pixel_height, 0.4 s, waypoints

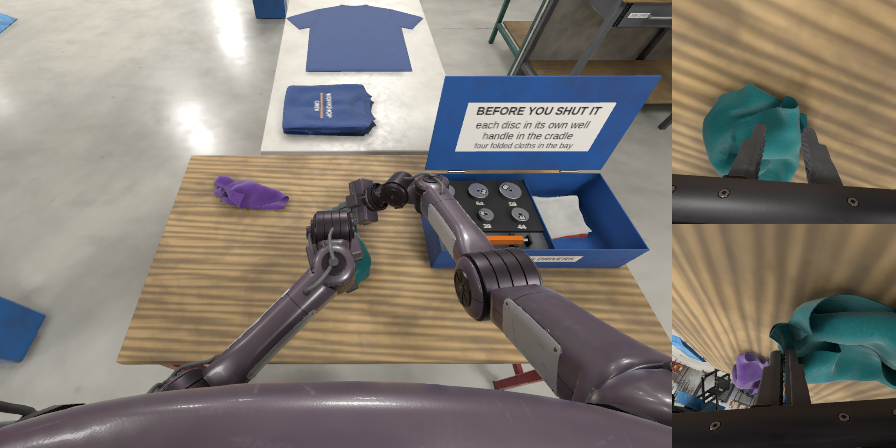R 5 695 506, -67 71 22, 11 39 -92, 2. L -2 667 317, 2 99 10, -97 5 -25, 34. Base. Head 0 56. Camera 749, 0 83 55, 100 0 0

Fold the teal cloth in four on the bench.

R337210054500500500501 L337269078504517513489 B500500500
